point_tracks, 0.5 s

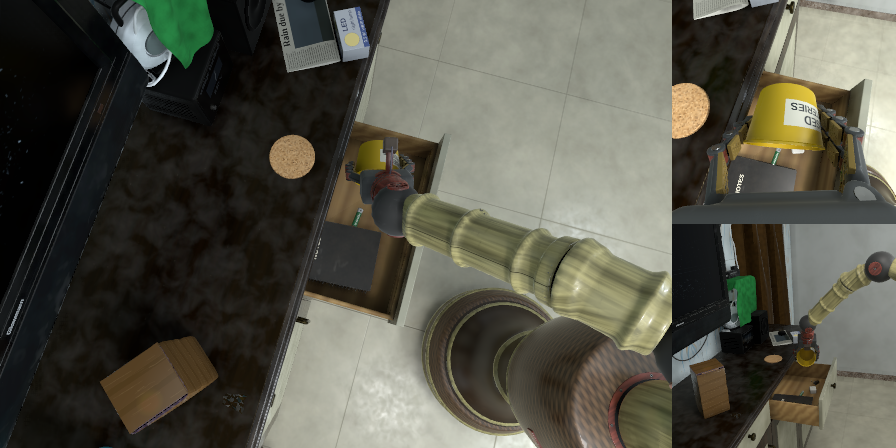R 86 -124 958, -4 -37 93, 100 -3 3, 94. Camera 1890, 0 -18 -98
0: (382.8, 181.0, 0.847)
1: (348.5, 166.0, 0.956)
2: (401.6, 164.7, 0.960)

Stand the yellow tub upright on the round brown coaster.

0: (362.1, 149.9, 0.787)
1: (331.7, 149.7, 0.906)
2: (385.4, 162.9, 0.908)
